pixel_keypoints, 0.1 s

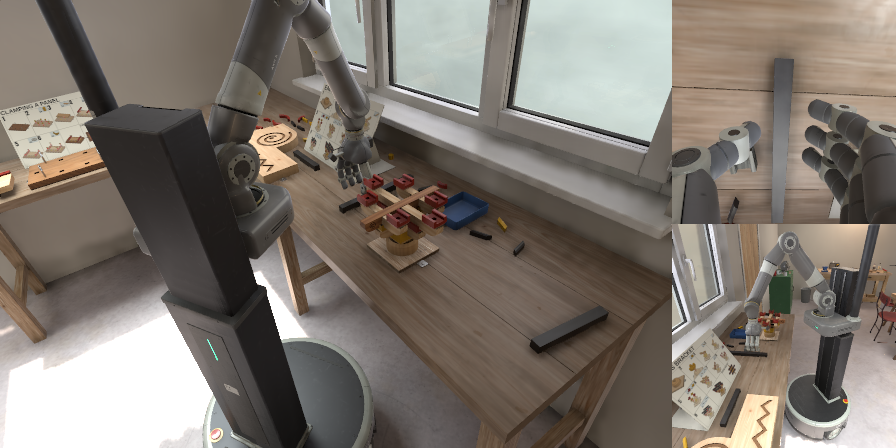R 74 -134 1331, 9 79 61, -54 -48 70, 48, tips 0 -38 176, 30 34 178, 0 34 178, -30 34 178. Base. Camera 754, -11 -81 -58

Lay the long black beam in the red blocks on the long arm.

R519395503527450500514436506t500501500i500501500m500501500r500501500
